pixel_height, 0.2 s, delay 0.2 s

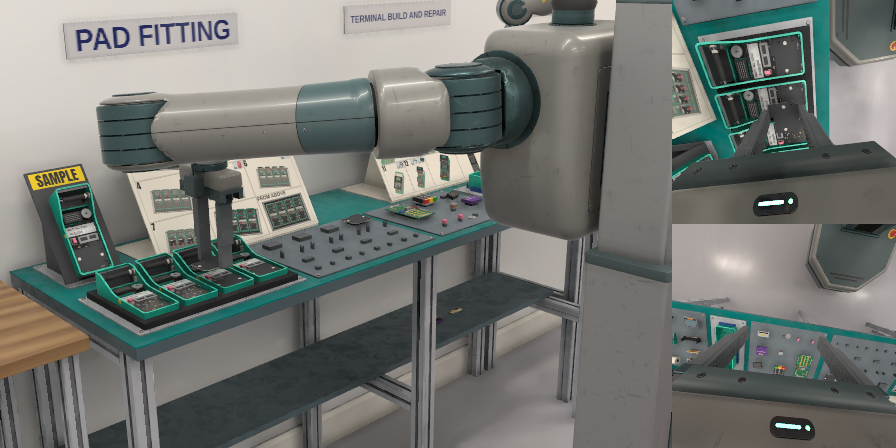R 377 357 1840, 0 100 0, -72 0 -70, 128. L -227 507 1443, 0 100 0, 68 0 -73, 53. Base. Camera 572, 0 30 96, 100 1 0

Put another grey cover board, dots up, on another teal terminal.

R508128215500500500500 L194272053499500500496 B500500500
